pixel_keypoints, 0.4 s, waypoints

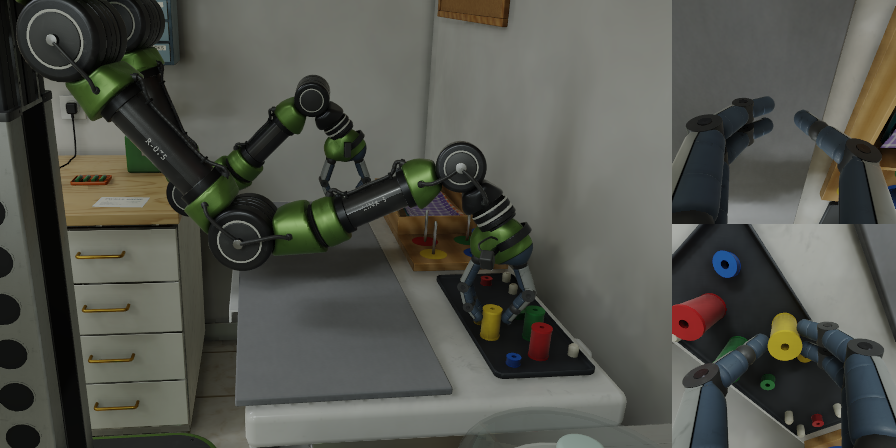R 244 135 1019, -2 94 34, -92 -15 36, 26, tips 0 -23 146, 12 20 147, -12 21 147. L 17 -57 1444, -2 94 34, 99 -3 13, 19, tips 0 18 145, 12 -17 146, -12 -17 146. Base. Camera 513, 2 -94 -34

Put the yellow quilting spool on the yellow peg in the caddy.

R663521500664631503646626497t500504499i500494499m500495499 L508380500516460501497460500t500500500i500500500m500500500 B500501500
